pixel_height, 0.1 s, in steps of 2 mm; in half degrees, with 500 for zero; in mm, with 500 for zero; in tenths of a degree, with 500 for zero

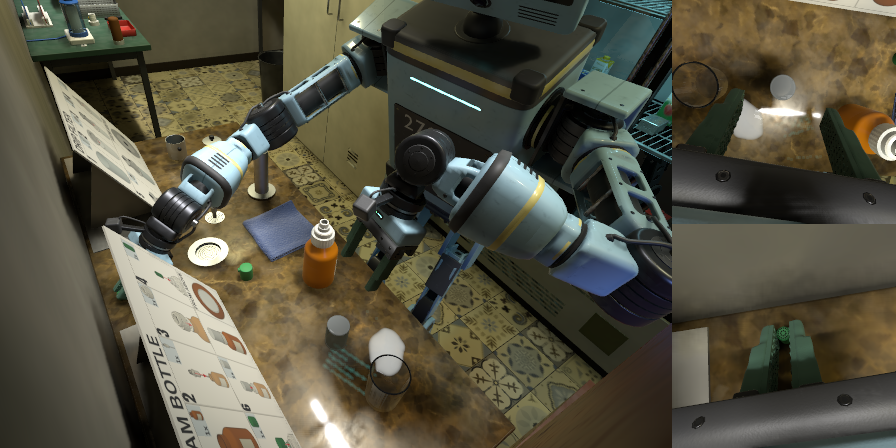R -368 680 491, -53 74 -41, -61 0 79, 11. L 91 472 417, -30 94 -16, -47 0 88, 68. Base. Camera 1524, 7 67 74, 99 -11 0

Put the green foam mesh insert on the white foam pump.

R122289422500500500497 B500500500
